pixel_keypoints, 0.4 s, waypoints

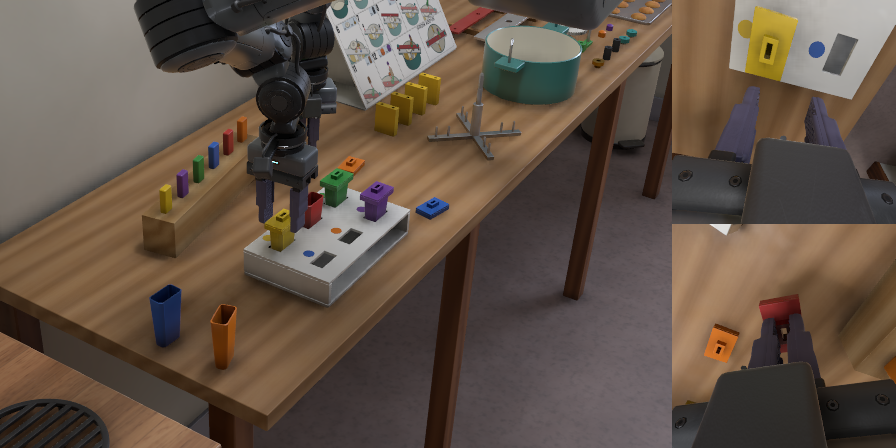R -54 -140 1888, -5 85 53, -98 8 -21, 12. L -83 -10 1595, -4 85 53, 89 27 -36, 44. Base. Camera 969, 4 -85 -53

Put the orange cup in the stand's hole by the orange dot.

R475301422479401422467397428 L399466414420585419380568417 B500500500
